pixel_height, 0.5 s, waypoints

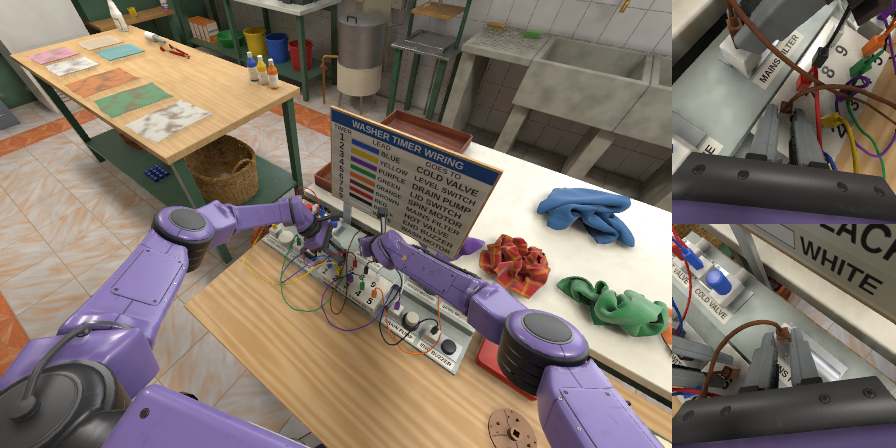R 99 703 534, -15 73 67, 98 0 21, 18. L 10 731 507, 61 78 -14, -22 0 -98, 18. Base. Camera 800, 0 76 65, 100 0 0

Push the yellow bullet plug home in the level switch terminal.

R371237158499500499500 L326238131500500500504 B500500500
